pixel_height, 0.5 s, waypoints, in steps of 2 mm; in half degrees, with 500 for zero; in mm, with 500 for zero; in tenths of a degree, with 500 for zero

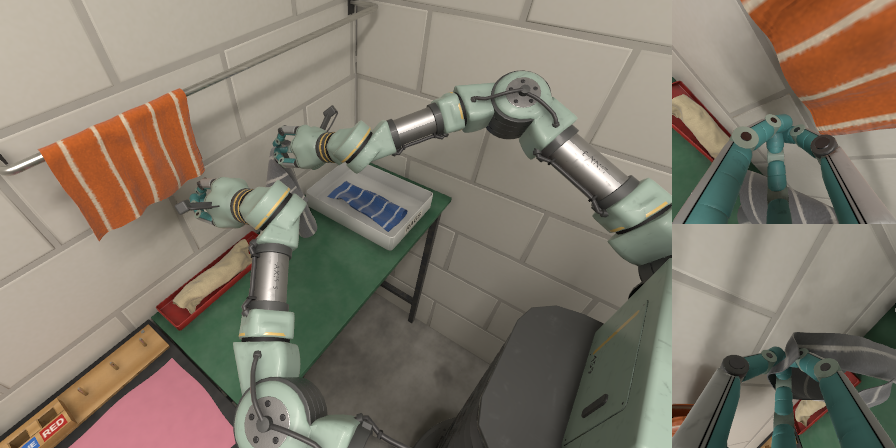R -142 467 699, -73 37 57, 29 93 -23, 0, tips 0 -9 147, 3 4 146, -6 3 148. L -274 466 531, -73 37 57, -30 -93 23, 2, tips 0 1 145, 12 9 147, 9 -6 140. Base. Camera 1625, -2 72 70, 100 3 0

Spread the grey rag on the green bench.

R279147579500500500550t500533475i466478462m540478459 L203197580500500500498t500500500i490493498m489503505 B500500500
